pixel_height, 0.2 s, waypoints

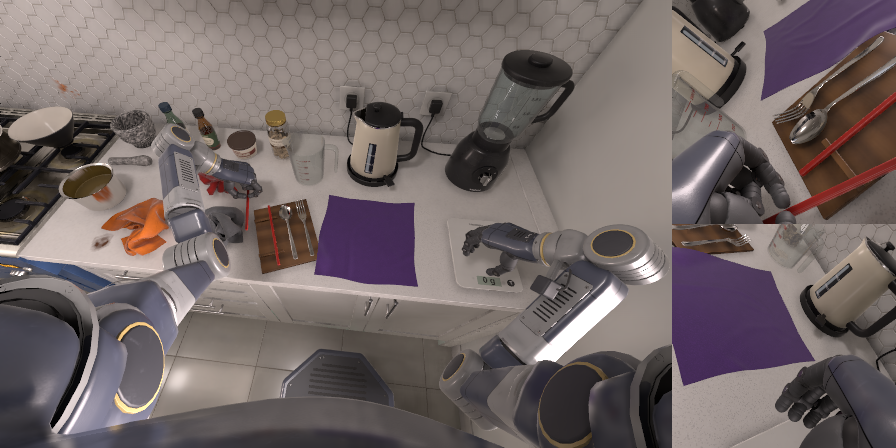R 326 529 240, 0 100 0, -57 0 82, 45, tips 15 17 124, 21 77 125, 4 77 125, -12 78 122, -28 80 109. L -261 602 480, 0 100 0, -98 0 -19, 0, tips 17 -35 107, 19 -53 108, 6 -44 64, -10 -42 57, -21 -41 52. Base. Head 6 57. Camera 1095, 0 84 54, 100 0 0

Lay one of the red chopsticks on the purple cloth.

R479260566500500500499t500500500i500500500m500500500r500501500l500501500 L254197505499488500501t501495498i500503498m500500500r500500500l501500500 B500500500
